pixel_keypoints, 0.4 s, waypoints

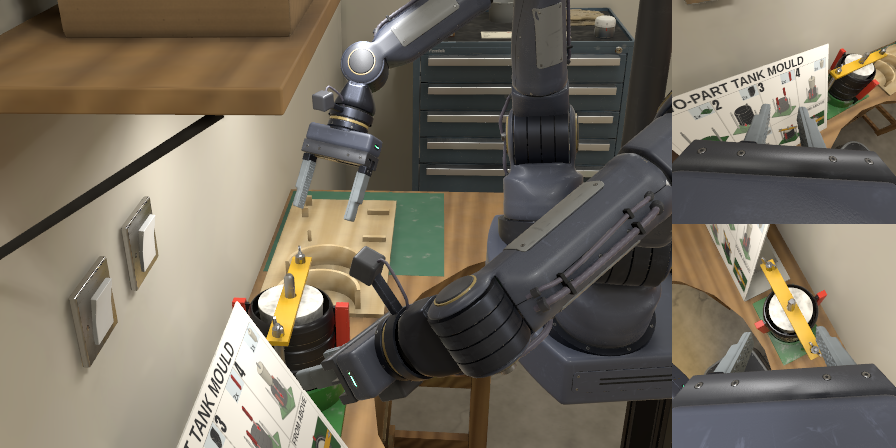R -17 -27 1282, -28 96 -3, -87 -23 44, 80. L -14 152 879, -61 29 74, 63 -37 68, 34. Base. Camera 1662, -3 -89 -45

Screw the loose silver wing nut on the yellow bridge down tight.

R527343533525456521475435528 L561682500502695500469732500 B500500500
